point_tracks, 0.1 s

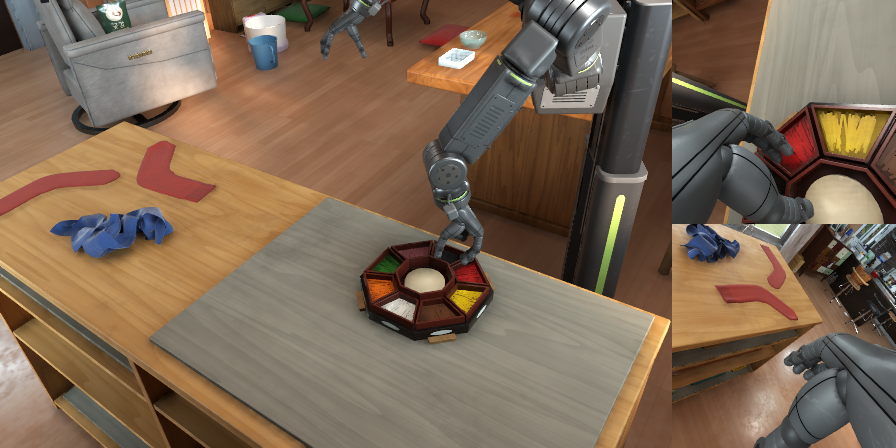R 21 -428 1494, 9 80 59, -99 -1 17, 81, tips 13 -10 103, 18 89 104, 3 90 105, -11 90 102, -24 88 86. L 220 59 1125, -33 79 53, -93 -17 -33, 43, tips 13 -12 105, 20 -67 106, 5 -69 105, -8 -34 54, -18 -33 49. Base. Camera 1681, -9 -80 -59
0: (339.3, 5.5, 1.423)
1: (363.2, 53.2, 1.486)
2: (323.8, 54.5, 1.503)
3: (0.013, -0.010, 0.103)
4: (0.018, 0.089, 0.104)
5: (0.003, 0.090, 0.105)
6: (-0.011, 0.090, 0.102)
7: (-0.024, 0.088, 0.086)
10: (479.4, 203.1, 1.061)
11: (436.2, 251.3, 1.114)
12: (465.1, 256.3, 1.135)
13: (0.013, -0.012, 0.105)
14: (0.020, -0.067, 0.106)
15: (0.005, -0.069, 0.105)
16: (-0.008, -0.034, 0.054)
17: (-0.018, -0.033, 0.049)
base: (0.000, 0.000, 0.000)

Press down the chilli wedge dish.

0: (339.3, 5.5, 1.423)
1: (363.1, 53.2, 1.486)
2: (323.8, 54.5, 1.503)
10: (461.0, 175.5, 1.051)
11: (411.1, 224.1, 1.099)
12: (454.8, 232.2, 1.130)
13: (0.013, 0.006, 0.105)
14: (0.020, -0.085, 0.106)
15: (0.005, -0.085, 0.105)
16: (-0.008, -0.034, 0.055)
17: (-0.017, -0.033, 0.050)
